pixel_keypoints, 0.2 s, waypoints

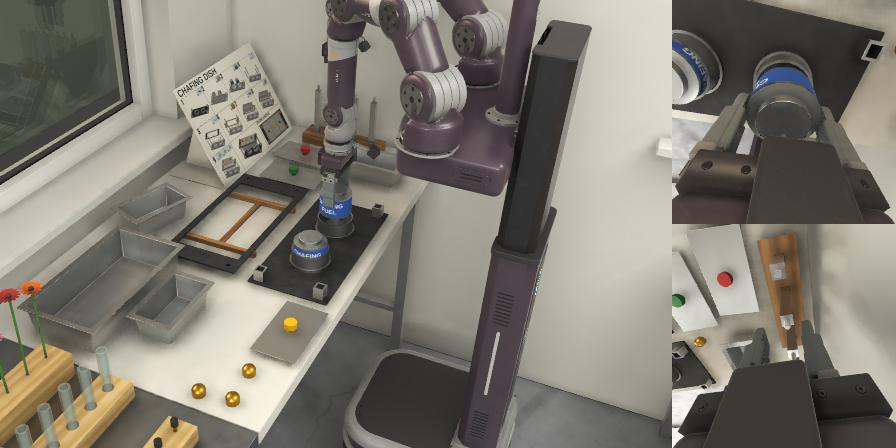R 4 -416 2207, -3 83 55, 40 -49 77, 40. L 0 -75 1858, -4 83 56, 39 -50 77, 79. Base. Camera 1861, 4 -83 -55

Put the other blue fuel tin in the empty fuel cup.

R502230500495295498505282501 L501401506506451504491477508 B500500500
